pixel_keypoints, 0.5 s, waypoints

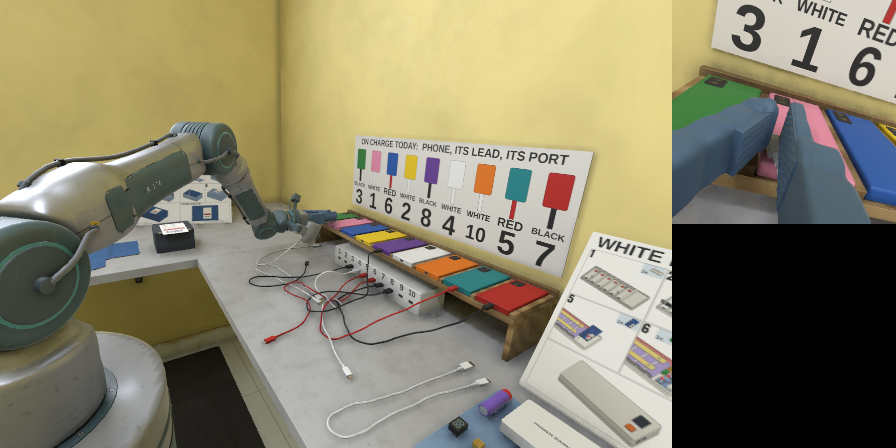R -12 -28 1139, 85 -11 51, 52 25 -82, 7. Base. Camera 426, 4 -96 -28

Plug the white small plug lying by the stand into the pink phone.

R458494474490490473491492481 B500500500
